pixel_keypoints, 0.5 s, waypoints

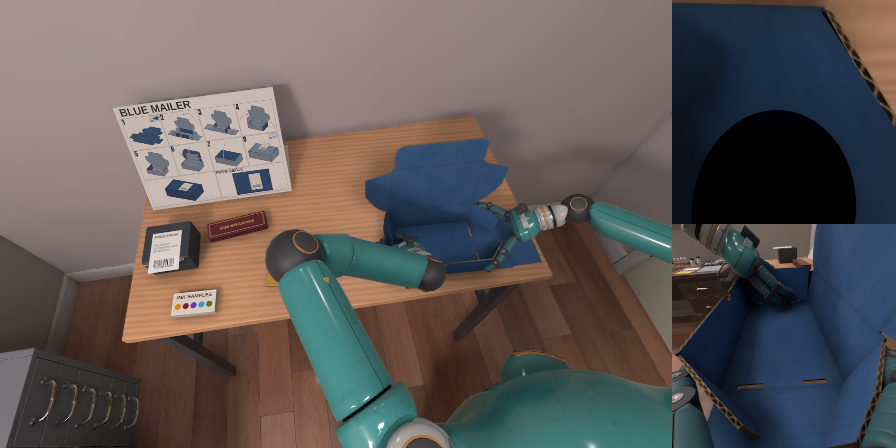R 369 32 944, -88 29 38, -6 -85 52, 126, tips 0 -93 134, 12 91 135, -12 87 139. L 153 46 957, -15 -24 96, -99 4 -14, 24, tips 0 23 145, 12 -23 145, -12 -15 144. Base. Camera 880, -5 -52 -85

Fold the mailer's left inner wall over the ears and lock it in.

R687497501645554501631481500t500501501i500498501m500500500 L569546504550526505561525502t500495498i500504500m500502500 B500500500
